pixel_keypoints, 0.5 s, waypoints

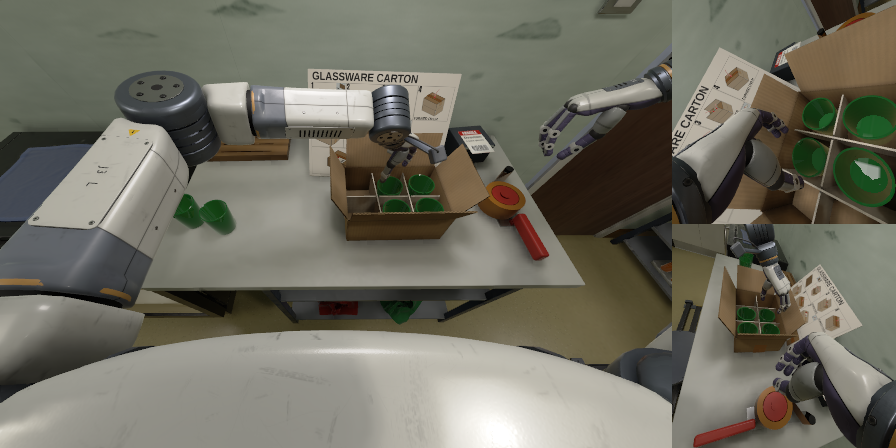R 458 -152 464, -12 70 71, -86 -43 28, 10, tips 15 34 124, 21 59 125, 4 59 125, -12 60 122, -28 62 109. L 153 -146 585, -9 47 88, -67 63 -40, 71, tips 15 -1 125, 24 -86 125, 6 -87 125, -10 -43 56, -22 -42 51. Base. Head 0 57. Camera 556, 0 -54 -84

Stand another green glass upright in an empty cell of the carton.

R776292500728394498708385502t500500500i500500500m500500500r500500500l500500500 L560309341530402362556370378t500502500i500491500m500492501r500502508l501503507 B500500500 E500500
